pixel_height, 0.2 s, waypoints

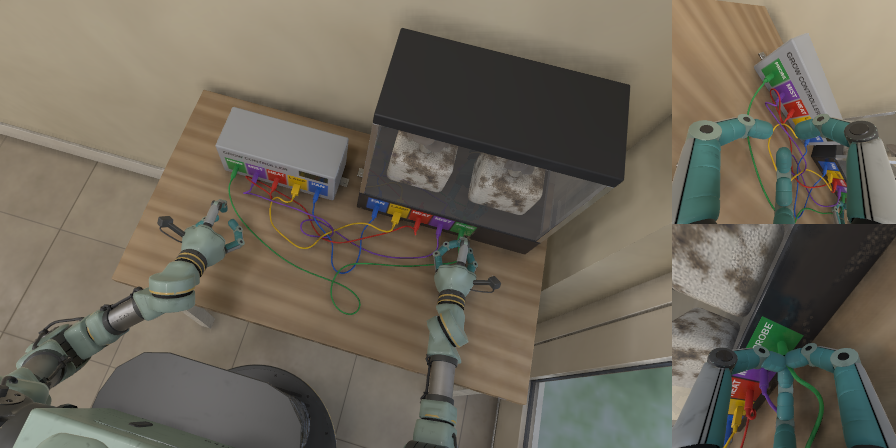R 338 1059 380, 27 19 94, -5 98 -19, 1, tips 0 -6 129, 8 5 133, -8 7 134. L -213 970 404, 25 47 85, 13 -88 45, 28, tips 0 22 132, 19 -11 132, -20 -11 133. Base. Camera 1101, 3 93 37, 100 -4 0

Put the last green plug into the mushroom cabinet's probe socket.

R459241039501500500505t500511493i480488481m521486481 L224213131500500500501i500500500m499500500 B500500500
